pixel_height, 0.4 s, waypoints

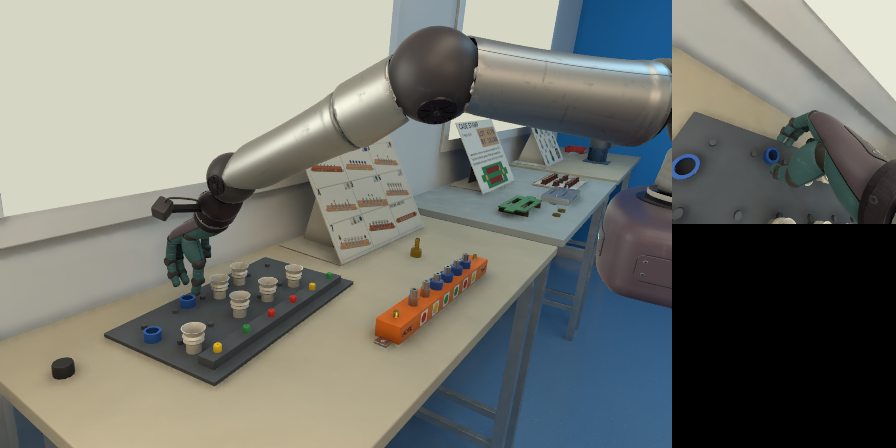R -239 366 788, 0 100 0, -73 0 68, 33, tips 15 23 125, 24 71 125, 6 71 126, -10 40 66, -21 39 60. Base. Camera 418, 2 29 96, 100 -6 0

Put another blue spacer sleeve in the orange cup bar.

R188296025500500500474t500509500i499491500m501490500r500501500l500500499
